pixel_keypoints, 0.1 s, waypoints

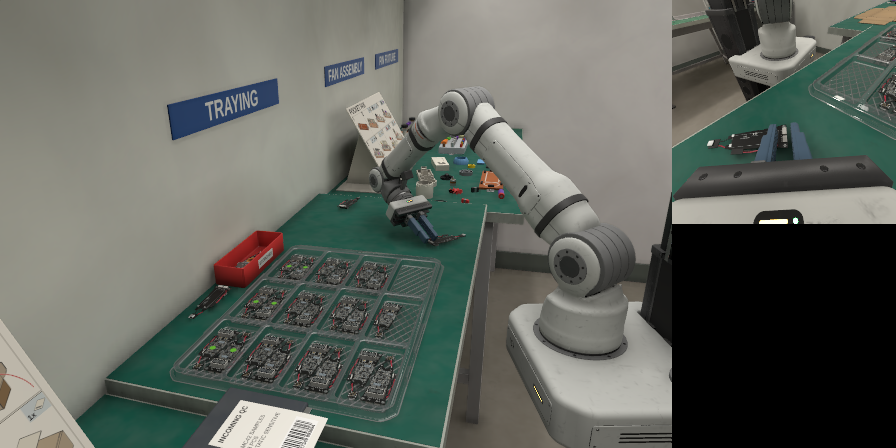R 237 31 1336, 46 71 -53, -86 21 -46, 19. Base. Camera 1410, -3 -93 -35

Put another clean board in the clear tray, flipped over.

R567468499595515498587518502 B500500499
